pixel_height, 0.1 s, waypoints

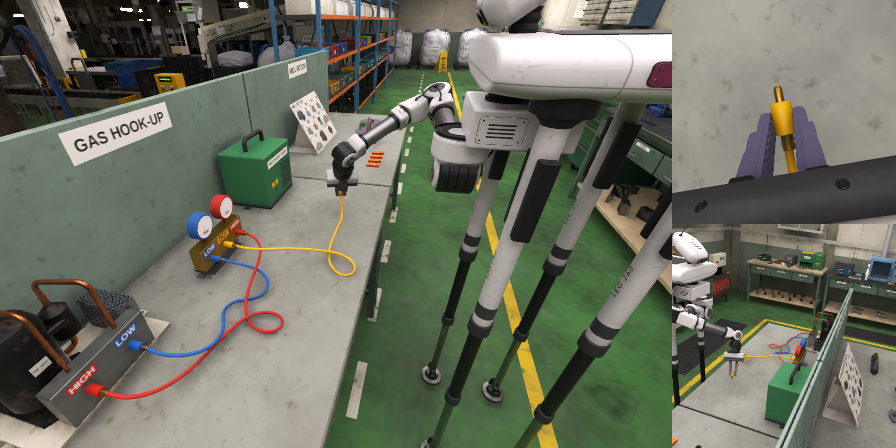R 10 553 1063, -5 87 49, 100 0 10, 18. Base. Camera 637, -1 55 84, 100 2 0

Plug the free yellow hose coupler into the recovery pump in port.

R322185104500436500482 B500500500
